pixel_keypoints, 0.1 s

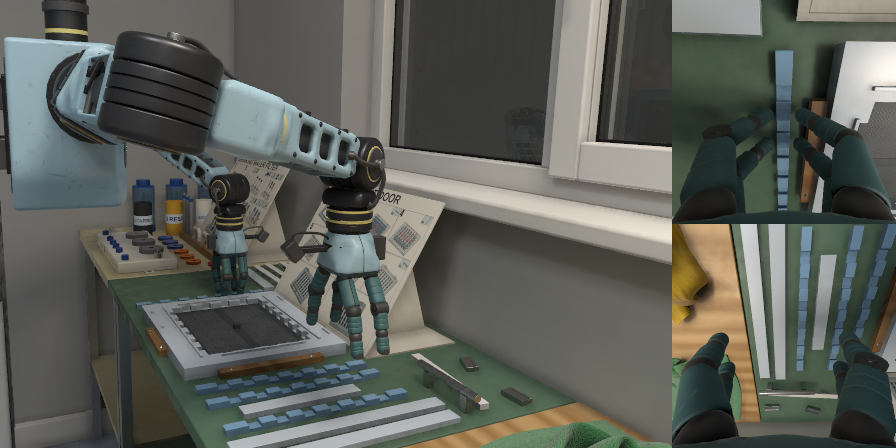R 13 139 840, -3 98 18, -45 -17 87, 112, tips 19 -66 131, 19 66 131, -19 66 131, -19 -66 131. L -237 142 1412, -3 98 18, 46 17 -87, 22, tips 19 19 131, 19 -19 131, -19 -19 131, -19 19 131. Base. Camera 421, 3 -98 -18

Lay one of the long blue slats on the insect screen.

R511523500533680500487633500 L393522501397604499390596503i500500500m500500500r500500501 B500500500
